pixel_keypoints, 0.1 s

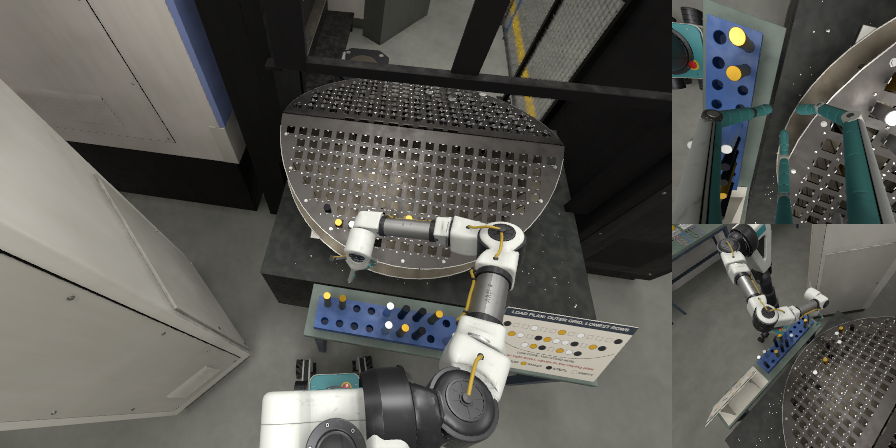R 77 164 1196, 3 36 93, 41 -86 31, 43, tips 0 -28 199, 24 14 199, -24 14 200. Base. Camera 1366, 0 -48 -88

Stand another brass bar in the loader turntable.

R511577503506604494514577503t500499500i500500500m500500500 B500500500
